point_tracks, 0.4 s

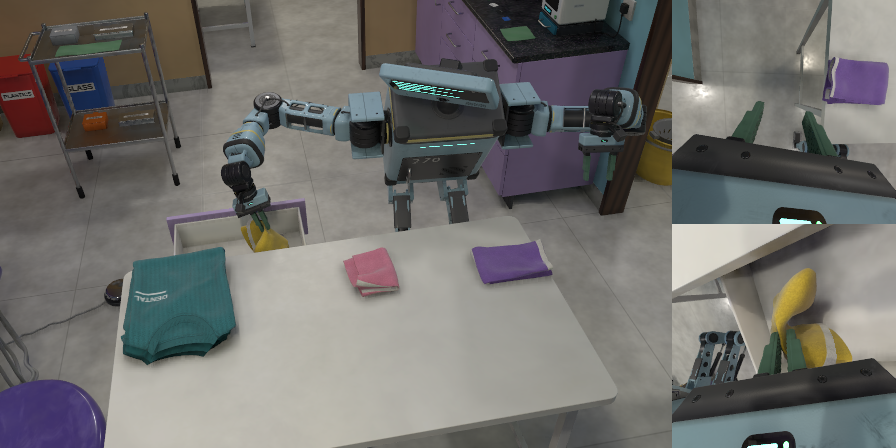R -230 8 2098, 36 78 51, -93 35 12, 9. L 748 -137 1862, 3 94 33, -100 2 5, 55. Base. Camera 2172, -5 -76 -65
0: (247.5, 195.7, 2.037)
1: (267.7, 224.0, 2.096)
2: (259.3, 227.2, 2.100)
10: (601.0, 133.3, 1.822)
11: (583.4, 175.2, 1.864)
12: (610.1, 174.7, 1.860)
base: (0.000, 0.000, 0.000)

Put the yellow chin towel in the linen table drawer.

0: (244.5, 202.7, 2.049)
1: (264.7, 230.6, 2.108)
2: (257.5, 233.4, 2.111)
10: (601.0, 133.3, 1.822)
11: (583.4, 175.2, 1.864)
12: (610.1, 174.6, 1.860)
